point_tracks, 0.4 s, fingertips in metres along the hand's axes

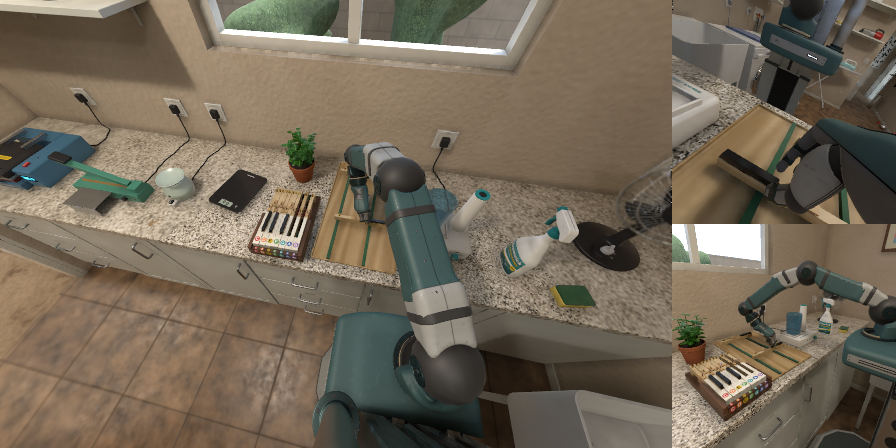R 124 -24 862, 32 59 74, -21 81 -55, 9, tips 15 30 124, 16 64 126, 7 43 74. Base. Head 10 56. Camera 757, 0 -56 -83
0: (359.7, 195.7, 0.773)
1: (367.7, 213.8, 0.870)
2: (366.7, 219.8, 0.854)
3 thumb: (0.015, 0.030, 0.124)
4 index: (0.016, 0.064, 0.126)
5 middle: (0.007, 0.043, 0.074)
base: (0.000, 0.000, 0.000)
head: (0.175, 0.977)

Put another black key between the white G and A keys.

0: (359.5, 197.8, 0.782)
1: (367.4, 215.5, 0.880)
2: (366.4, 221.5, 0.864)
4 index: (0.015, 0.064, 0.126)
